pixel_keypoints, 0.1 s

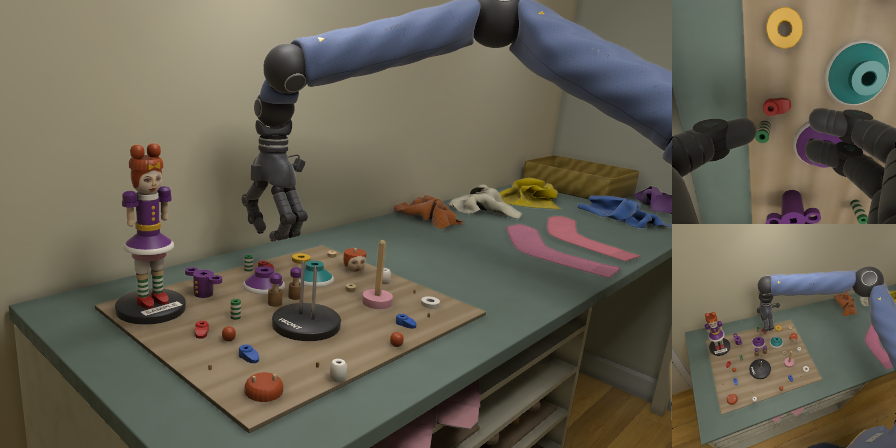R -137 22 1251, -6 95 29, 69 25 -68, 44, tips 0 -36 161, 15 30 160, -15 30 160. Camera 488, 6 -95 -30

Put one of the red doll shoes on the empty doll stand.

R432453515421530511440539519t500505501i500497499m500497499
